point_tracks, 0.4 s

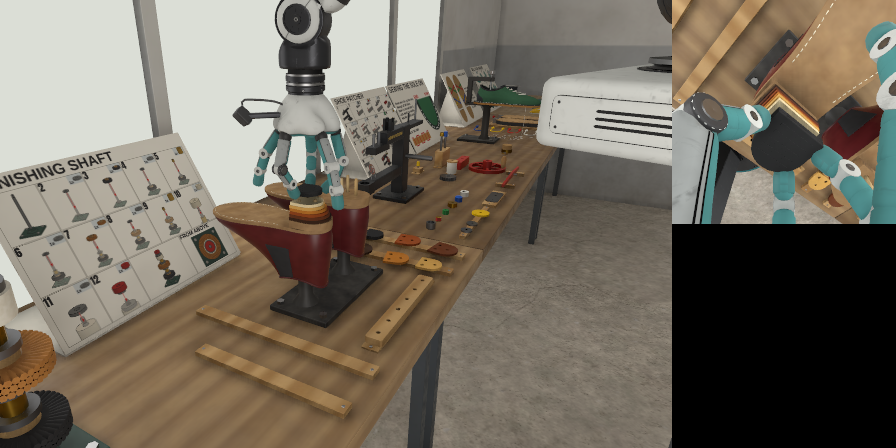R -46 -62 782, 0 93 38, 65 -29 71, 43, tips 0 -30 146, 89 -29 145, 18 24 147, -17 24 146, -89 -29 145. Camera 464, -1 -93 -37
0: (305.2, 111.0, 0.736)
1: (293.3, 189.6, 0.759)
2: (319.8, 180.8, 0.804)
3: (0.000, -0.030, 0.146)
4: (0.089, -0.029, 0.145)
5: (0.018, 0.024, 0.147)
6: (-0.017, 0.024, 0.146)
7: (-0.089, -0.029, 0.145)

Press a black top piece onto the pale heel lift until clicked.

0: (307.3, 120.6, 0.742)
1: (297.9, 196.9, 0.771)
2: (317.7, 190.5, 0.803)
3: (0.000, -0.006, 0.134)
4: (0.090, -0.029, 0.145)
5: (0.008, 0.006, 0.137)
6: (-0.008, 0.007, 0.137)
7: (-0.090, -0.030, 0.145)
